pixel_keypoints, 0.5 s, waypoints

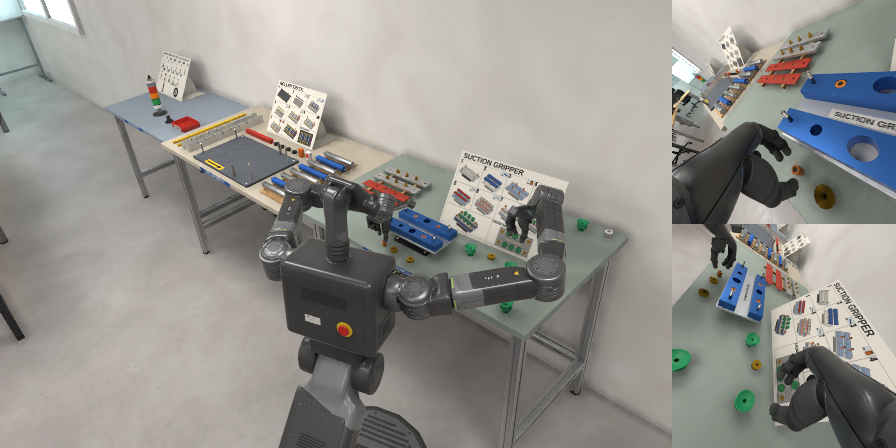R 594 37 1754, 10 83 55, -29 -51 81, 34, tips 14 22 125, 24 71 126, 6 71 125, -10 40 66, -22 39 59. L 178 42 2007, 11 83 55, 20 53 -83, 33, tips 15 -23 124, 24 -71 126, 6 -70 125, -10 -40 67, -22 -39 60. Base. Camera 2066, -11 -83 -55

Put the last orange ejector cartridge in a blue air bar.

R682469500t500501500i500500500m500499500r500500500l500500500 L545484508548527510545520504t500493500i500510500m500508500r500500500l500500500 B500500500
